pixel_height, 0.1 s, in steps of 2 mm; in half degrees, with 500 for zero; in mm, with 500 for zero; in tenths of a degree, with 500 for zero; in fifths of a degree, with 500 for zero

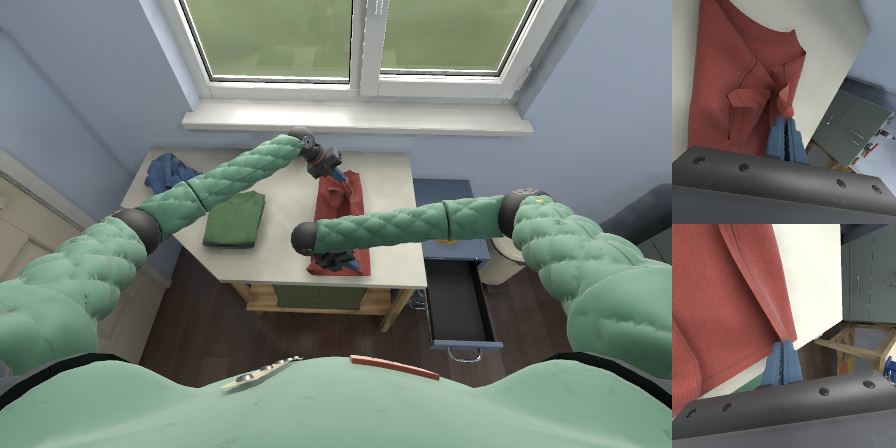R 57 815 360, 62 79 -2, 79 -62 -2, 2. L 21 770 669, 61 79 -2, 79 -60 10, 3. Base. Head 0 57. Camera 1638, 0 85 53, 100 0 0

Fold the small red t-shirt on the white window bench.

R352266408499501494498 L338181426498498494498 B500500500 E500500
